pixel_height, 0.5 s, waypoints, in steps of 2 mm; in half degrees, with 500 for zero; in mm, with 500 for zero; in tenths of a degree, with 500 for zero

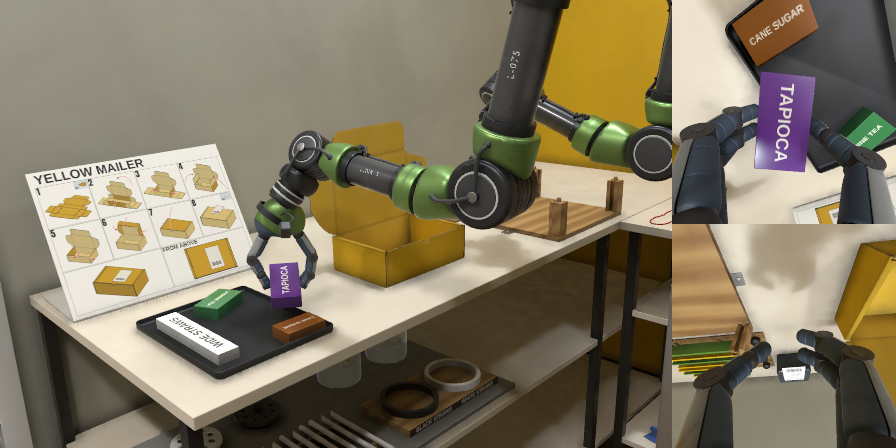R 335 340 1550, -28 91 32, -75 0 -67, 28, tips 0 -23 145, 12 22 146, -12 22 146. L -114 437 1152, 1 100 -3, -99 0 -11, 50, tips 0 33 145, 12 -33 146, -12 -33 147. Base. Camera 1306, -1 28 96, 100 5 0

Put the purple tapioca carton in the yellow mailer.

R484171483500500500499t500500500i500499500m500500500 L325250448559432489485t500491498i500508498m500509499 B500500500
